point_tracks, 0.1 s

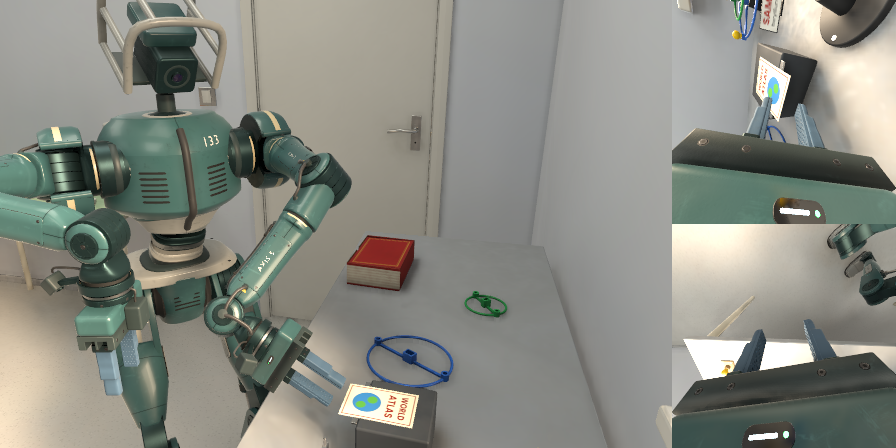R -306 211 714, 0 94 34, -1 -34 94, 54. L -8 266 805, 84 55 -6, -47 77 42, 34. Base. Camera 611, -1 -94 -34
0: (108.3, 296.2, 0.673)
1: (110.9, 387.6, 0.680)
2: (131.1, 355.3, 0.749)
10: (268.4, 346.1, 0.812)
11: (322.2, 398.3, 0.816)
12: (337.9, 377.2, 0.793)
base: (0.000, 0.000, 0.000)

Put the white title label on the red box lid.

0: (108.2, 296.3, 0.673)
1: (110.7, 387.6, 0.680)
2: (131.0, 355.3, 0.749)
10: (280.2, 348.9, 0.808)
11: (334.1, 401.5, 0.811)
12: (350.3, 380.4, 0.789)
